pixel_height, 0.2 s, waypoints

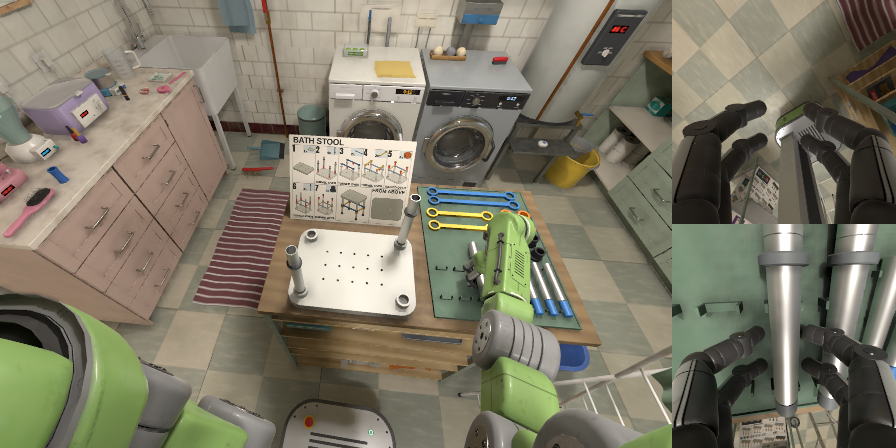R 446 769 382, 14 99 -2, 99 -14 -8, 35, tips 18 -25 147, 18 26 146, -18 25 146, -18 -25 147. L -565 648 133, 0 100 0, 68 0 73, 34, tips 18 25 147, 18 -25 147, -18 -25 147, -18 25 147. Base. Head 8 52. Camera 805, 0 79 61, 100 0 0

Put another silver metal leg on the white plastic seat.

R480279033501500500500t500500500i500500500m500499500r500501500 L073359157i500500500m500500500r500500500 B500500500
